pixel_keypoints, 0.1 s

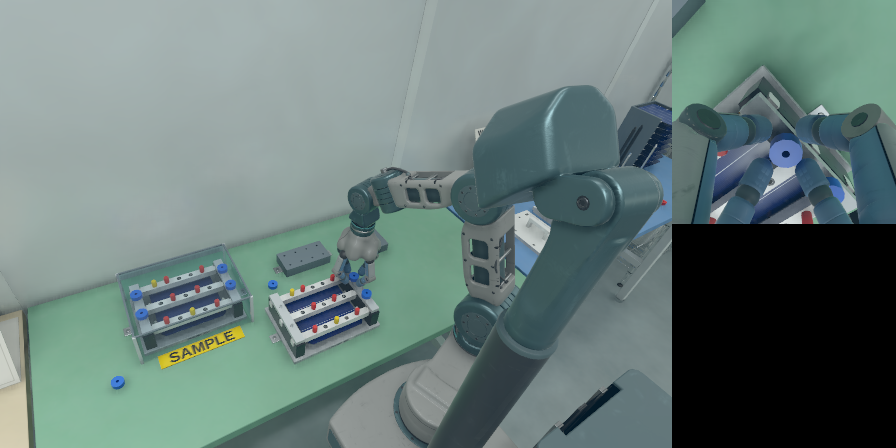R 47 134 1138, -10 76 64, 57 57 -59, 34, tips 0 -26 157, 26 0 157, 0 27 158, -27 0 158. Base. Camera 921, 10 -76 -64

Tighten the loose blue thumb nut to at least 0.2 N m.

R523524499512565498522582502t500500500i500500500m500500500r499500500 B500500500
